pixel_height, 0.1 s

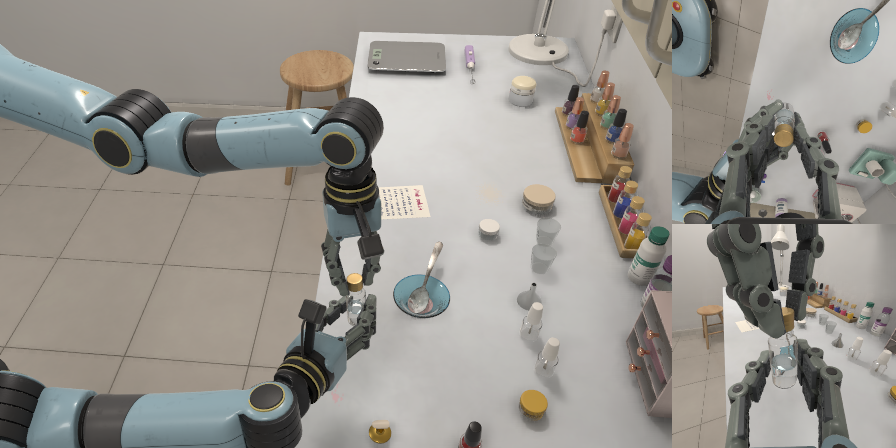R 20 690 572, 47 15 87, 88 -9 -47, 26. L 14 633 574, 3 100 -9, 98 -1 18, 23. Camera 856, -1 68 74, 100 2 0

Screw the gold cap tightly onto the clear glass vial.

R358304167500500500474 L353278224500545497477
